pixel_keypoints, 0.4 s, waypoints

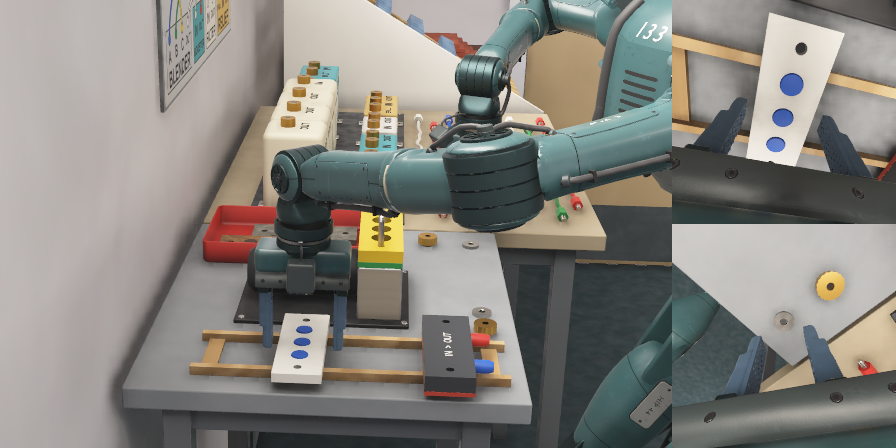R 211 -22 1704, -1 94 34, -84 -20 51, 40. L -40 138 1347, -2 94 35, 100 3 -5, 74. Base. Camera 626, 1 -94 -35

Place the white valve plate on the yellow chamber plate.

R639365500 L467532500489670501444668500 B500500500
